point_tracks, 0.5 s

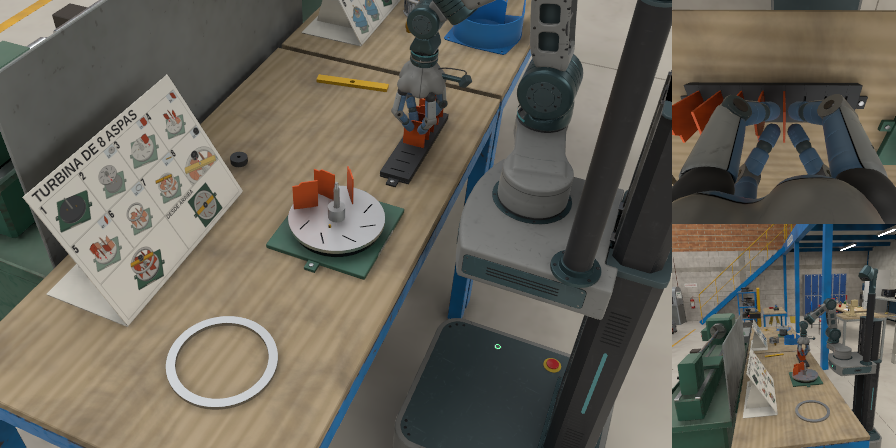R 189 -233 1698, 0 73 68, -94 24 -25, 21, tips 0 -20 158, 20 0 157, 0 20 157, -20 0 157. Base. Camera 1070, -1 -73 -68
0: (421.4, 76.0, 1.616)
1: (425.4, 119.5, 1.703)
2: (409.2, 123.2, 1.693)
3: (0.000, -0.020, 0.158)
4: (0.020, 0.000, 0.157)
5: (0.000, 0.020, 0.157)
6: (-0.020, 0.000, 0.157)
base: (0.000, 0.000, 0.000)

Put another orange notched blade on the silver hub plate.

0: (421.1, 76.1, 1.616)
1: (422.9, 120.1, 1.702)
2: (411.0, 122.8, 1.694)
3: (0.000, -0.015, 0.158)
4: (0.016, 0.000, 0.157)
5: (0.000, 0.015, 0.157)
6: (-0.015, 0.000, 0.157)
